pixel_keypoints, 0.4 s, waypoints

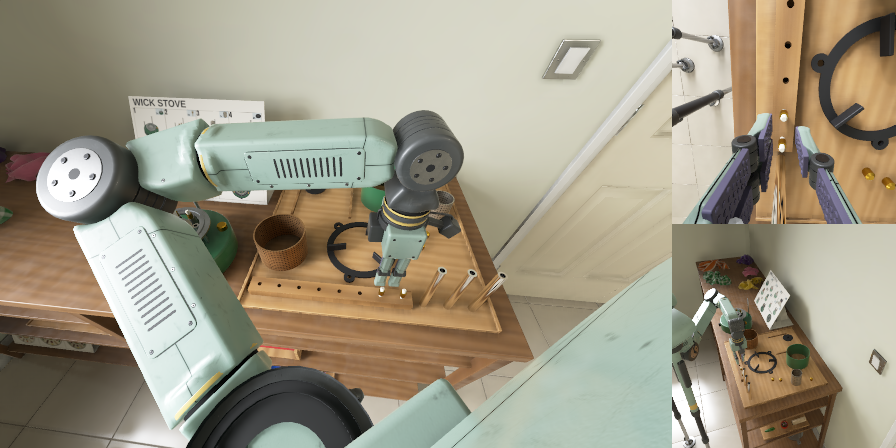R 96 88 443, -1 70 72, 5 -72 69, 22. Base. Head -28 46. Camera 507, 0 -69 -72

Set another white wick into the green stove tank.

R556539609547606593544579587 B500500500
